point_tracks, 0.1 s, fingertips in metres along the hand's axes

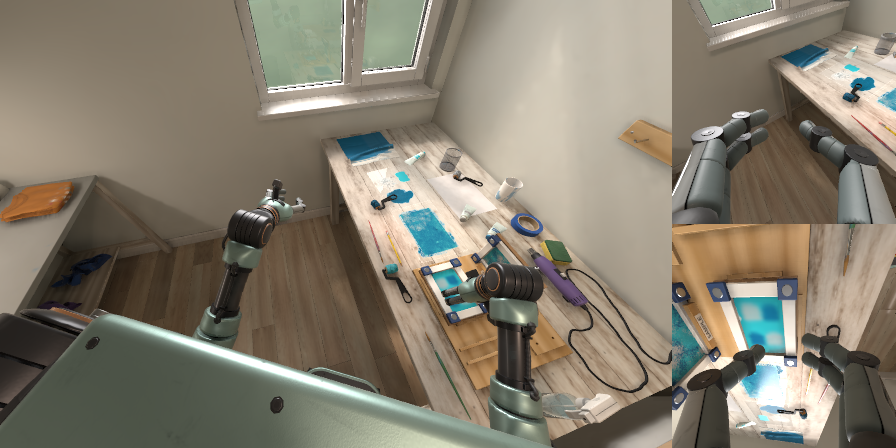R 358 203 653, 6 38 92, -96 28 -5, 40, tips 0 -30 146, 12 27 146, -12 27 146. L -141 -78 684, 16 -38 91, 95 32 -3, 34, tips 0 26 145, 12 -25 146, -12 -25 146. Base. Head 14 52. Camera 786, 0 -62 -79
0: (479.7, 287.7, 0.543)
1: (467.4, 289.5, 0.655)
2: (448.2, 295.6, 0.652)
3 thumb: (0.000, -0.030, 0.146)
4 index: (0.012, 0.027, 0.146)
5 middle: (-0.012, 0.027, 0.146)
10: (272.6, 210.3, 0.575)
11: (297.2, 200.2, 0.683)
12: (280.6, 194.7, 0.685)
13 thumb: (0.000, 0.026, 0.145)
14 index: (0.012, -0.025, 0.146)
15 middle: (-0.012, -0.025, 0.146)
base: (0.000, 0.000, 0.000)
head: (0.245, 0.907)

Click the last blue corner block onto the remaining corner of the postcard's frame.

0: (485.5, 279.5, 0.521)
1: (473.9, 272.6, 0.636)
2: (453.2, 279.2, 0.640)
10: (272.9, 210.3, 0.575)
11: (297.4, 200.3, 0.684)
12: (280.7, 194.7, 0.686)
15 middle: (-0.012, -0.025, 0.147)
